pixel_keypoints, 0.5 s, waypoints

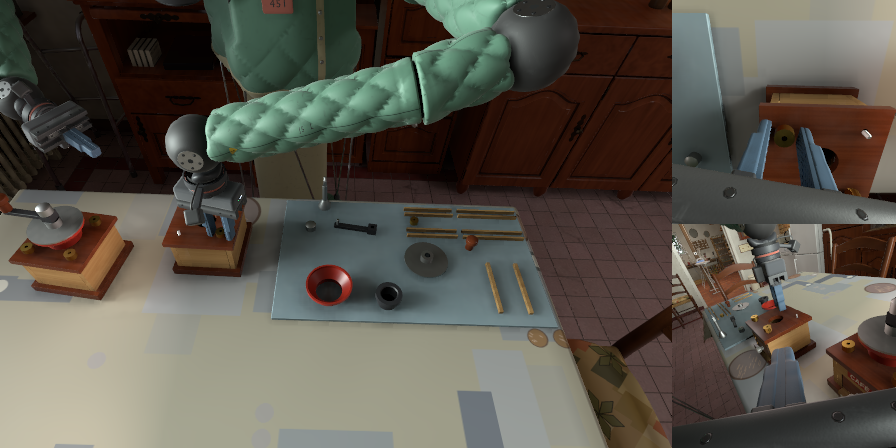R -494 -150 820, 83 54 -15, -52 63 -58, 0. L -222 14 777, -3 66 75, -97 -20 13, 28. Base. Camera 716, 3 -66 -75

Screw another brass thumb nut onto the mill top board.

R215344500263384502252393498 L372441501374519481394499520 B500500500
